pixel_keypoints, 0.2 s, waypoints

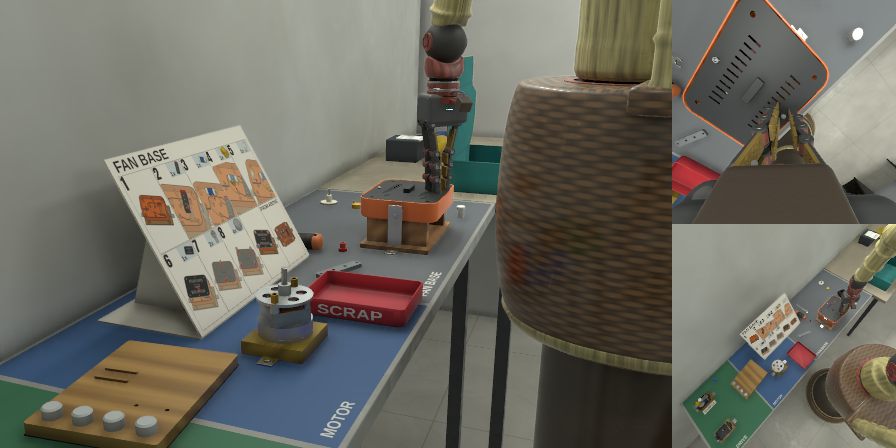R 211 -85 1388, 0 96 27, 91 -11 39, 15. Base. Camera 414, 0 -96 -27

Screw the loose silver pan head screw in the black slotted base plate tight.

R603349499596439495605434504
